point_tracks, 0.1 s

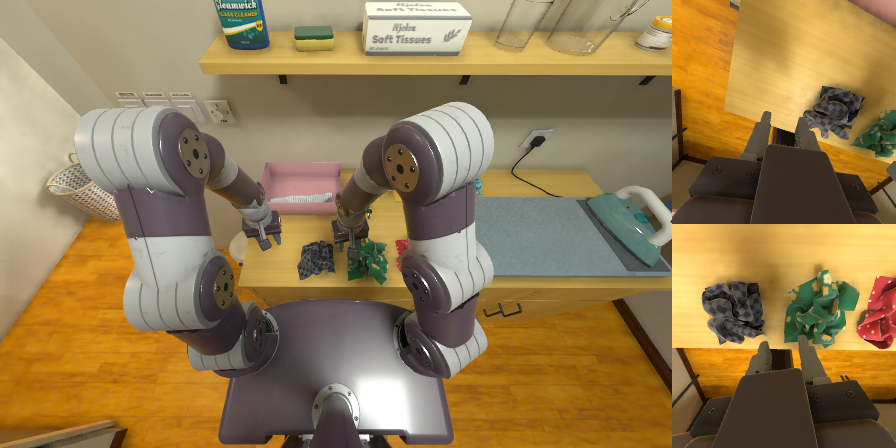R 39 67 698, 0 53 85, 98 -18 11, 40. L -204 52 701, 0 54 84, 98 -15 10, 36. Base. Head 0 57. Camera 1640, 0 -54 -84
0: (349.3, 224.0, 0.597)
1: (337.9, 246.1, 0.695)
2: (356.7, 242.6, 0.701)
10: (259.1, 218.5, 0.600)
11: (279.0, 238.3, 0.704)
12: (260.7, 241.1, 0.698)
base: (0.000, 0.000, 0.000)
head: (0.001, 1.000)

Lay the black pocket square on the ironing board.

0: (343.1, 228.8, 0.594)
1: (332.8, 251.1, 0.691)
2: (351.3, 246.4, 0.699)
10: (260.4, 223.0, 0.592)
11: (280.3, 242.1, 0.696)
12: (261.9, 245.9, 0.689)
